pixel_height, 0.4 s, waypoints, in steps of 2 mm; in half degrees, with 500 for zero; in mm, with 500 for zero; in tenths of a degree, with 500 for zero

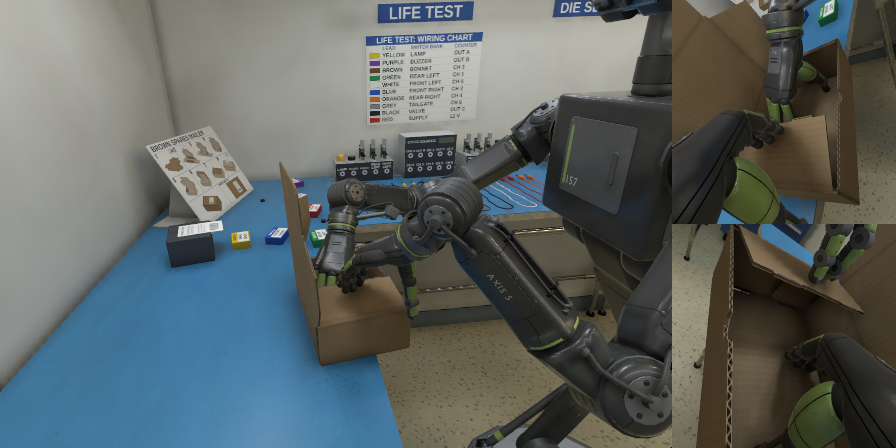R -4 449 686, -1 100 -2, -26 -2 -96, 96, tips 16 -7 123, 21 106 124, 4 104 125, -13 107 122, -27 103 103. L 64 358 553, -5 100 5, 70 7 -71, 96, tips 15 12 123, 22 -107 123, 4 -105 125, -13 -106 122, -28 -104 102. Base. Camera 1365, -2 38 93, 100 4 0

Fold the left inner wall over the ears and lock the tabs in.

R343304452504500497499t499499500i500501500m499507500r500500500l500501499 L372314490505541503499t500501500i499501501m501498499r500500500 B500500500
